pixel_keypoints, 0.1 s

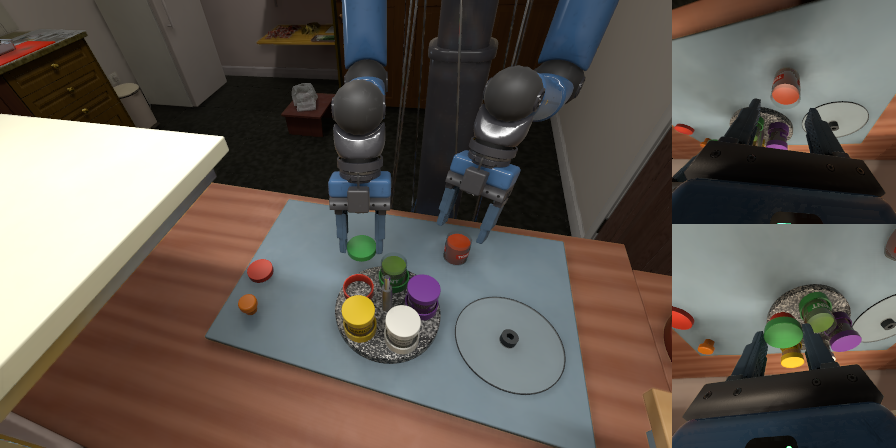R 44 34 579, 5 90 44, 99 2 -15, 50. L 225 3 597, -13 85 51, 76 42 -50, 64. Base. Camera 553, -10 -69 -72

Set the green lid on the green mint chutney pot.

R546428463527531465564532468 L649406499 B500500500
